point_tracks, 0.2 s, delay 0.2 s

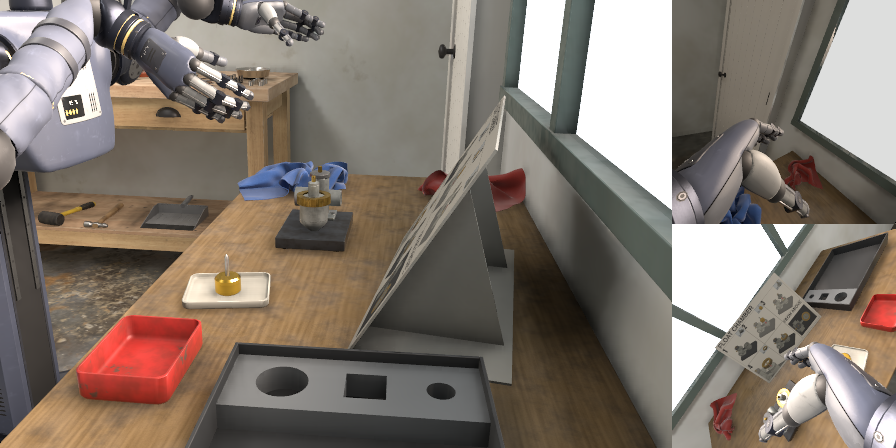R -158 -220 937, 75 17 64, 42 63 -65, 96, tips 15 -12 123, 21 106 124, 4 106 125, -13 107 122, -28 104 102. L -65 -387 1253, 79 59 -15, -50 49 -72, 96, tips 15 12 123, 21 -106 124, 4 -106 125, -13 -107 122, -28 -104 102. Base. Camera 396, 1 -94 -33
0: (156.9, 50.5, 0.861)
1: (219.4, 60.2, 0.975)
2: (243.1, 96.7, 0.899)
3: (0.015, -0.012, 0.123)
4: (0.021, 0.106, 0.124)
5: (0.004, 0.106, 0.125)
6: (-0.013, 0.107, 0.122)
7: (-0.028, 0.104, 0.102)
10: (257.4, 0.5, 1.272)
11: (287.2, 40.0, 1.212)
12: (318.0, 24.8, 1.295)
13: (0.015, 0.012, 0.123)
14: (0.021, -0.106, 0.124)
15: (0.004, -0.106, 0.125)
16: (-0.013, -0.107, 0.122)
17: (-0.028, -0.104, 0.102)
base: (0.000, 0.000, 0.000)

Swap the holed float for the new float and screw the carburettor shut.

0: (156.0, 50.1, 0.861)
1: (218.7, 59.9, 0.975)
2: (242.3, 96.3, 0.899)
10: (256.8, 0.2, 1.272)
11: (286.6, 39.6, 1.212)
12: (317.4, 24.5, 1.295)
base: (0.024, 0.001, 0.106)
